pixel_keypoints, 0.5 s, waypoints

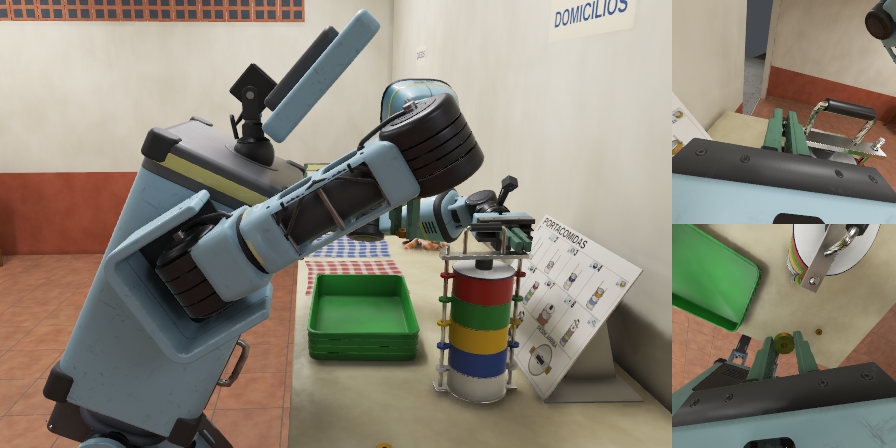R 123 11 965, 0 97 25, 66 19 -73, 27. L 342 38 980, 7 33 -94, -100 2 -7, 7. Base. Camera 580, 0 -97 -25

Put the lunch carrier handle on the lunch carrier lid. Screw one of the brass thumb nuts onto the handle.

R605406497592502489611507505 L660497500678530500689529500 B500500500
